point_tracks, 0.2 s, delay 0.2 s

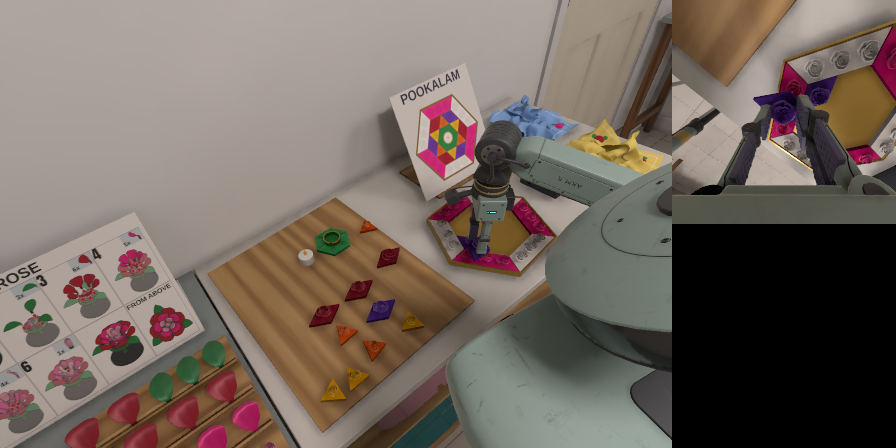R 322 35 891, 11 72 68, 12 -69 71, 31. Base. Camera 761, -12 -72 -68
0: (487.4, 197.4, 0.810)
1: (481.2, 247.3, 0.873)
2: (478.0, 230.8, 0.910)
base: (0.000, 0.000, 0.000)

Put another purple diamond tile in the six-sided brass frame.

0: (522.1, 176.9, 0.845)
1: (512.9, 221.3, 0.919)
2: (510.4, 215.4, 0.934)
